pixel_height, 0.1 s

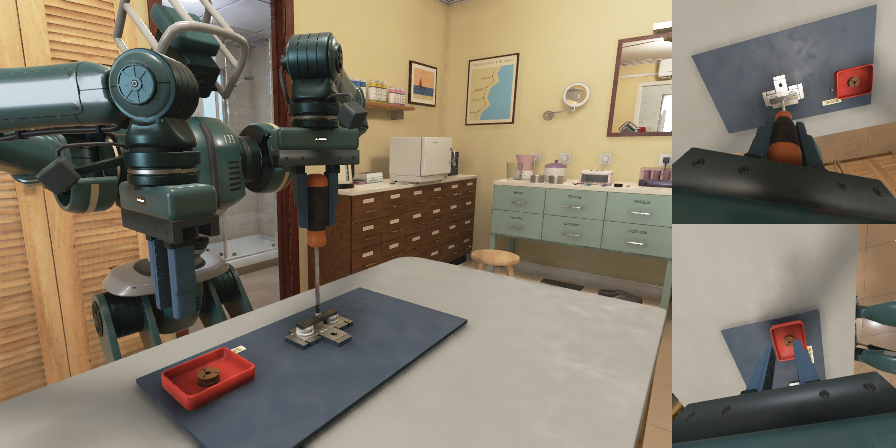R -167 156 388, 0 100 0, -75 0 67, 26. L -28 98 545, 0 100 -1, -93 0 -36, 29. Base. Camera 279, 0 19 98, 100 0 0

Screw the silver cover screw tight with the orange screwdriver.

R174299123 L316213186500464500471 B500500500
